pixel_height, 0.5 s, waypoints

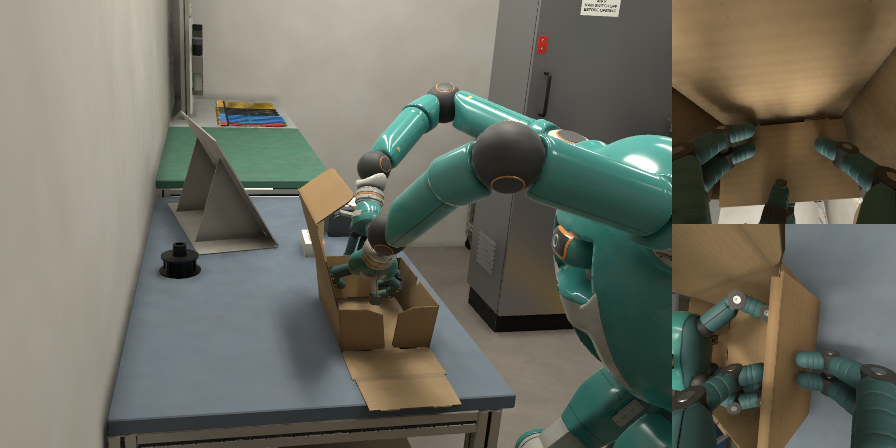R 72 510 1266, -11 77 -63, -29 58 76, 28, tips 0 -26 129, 12 19 130, -12 20 131. L 75 532 1240, -13 72 68, -99 -10 -8, 60, tips 0 40 137, 12 -37 138, -12 -37 139. Base. Camera 566, 1 31 95, 100 -5 0

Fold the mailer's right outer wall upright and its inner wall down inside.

R359272055500500500495t500500500i500497497m500494496 L360288032500500500502t500500501i500500500m500497503 B500500500
